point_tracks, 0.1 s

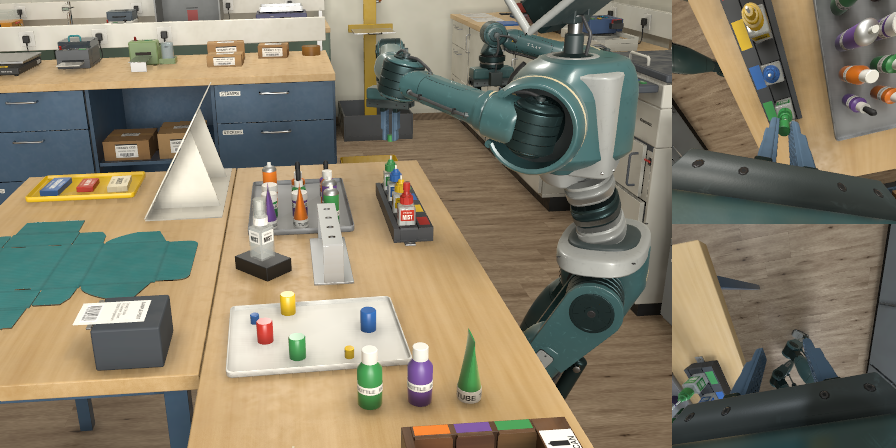R 420 -309 2049, 2 93 36, 99 -8 13, 52. L 137 -223 1884, 3 93 36, -90 -13 42, 15. Base. Camera 650, -2 -93 -36
0: (490.6, 66.3, 2.006)
1: (475.7, 111.1, 2.044)
2: (501.0, 109.7, 2.054)
10: (389.3, 86.8, 1.841)
11: (383.1, 133.8, 1.891)
12: (395.9, 134.9, 1.876)
base: (0.000, 0.000, 0.000)

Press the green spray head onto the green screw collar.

0: (490.6, 66.3, 2.006)
1: (475.7, 111.2, 2.044)
2: (501.0, 109.7, 2.053)
10: (389.5, 90.9, 1.863)
11: (385.9, 137.5, 1.911)
12: (393.1, 138.2, 1.902)
